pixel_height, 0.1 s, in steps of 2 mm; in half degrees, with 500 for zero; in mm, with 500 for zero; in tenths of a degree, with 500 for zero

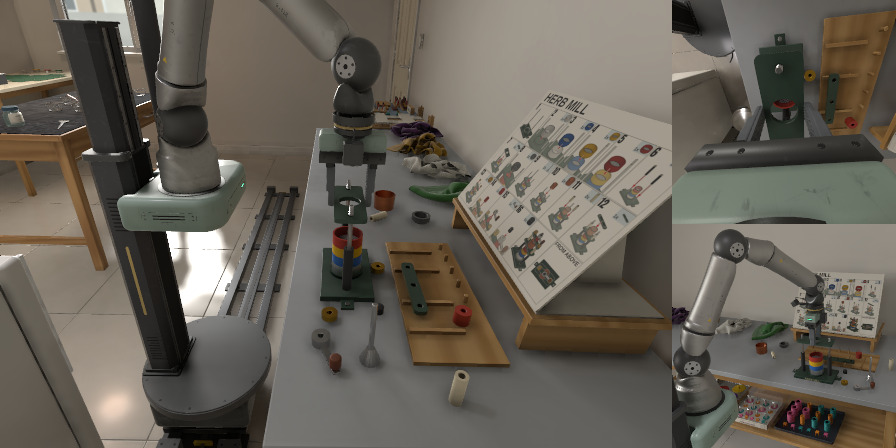R 33 270 607, 0 100 0, 100 0 0, 55. Base. Camera 1240, 1 47 88, 100 -3 0

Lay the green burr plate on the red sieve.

R348211471500500500490
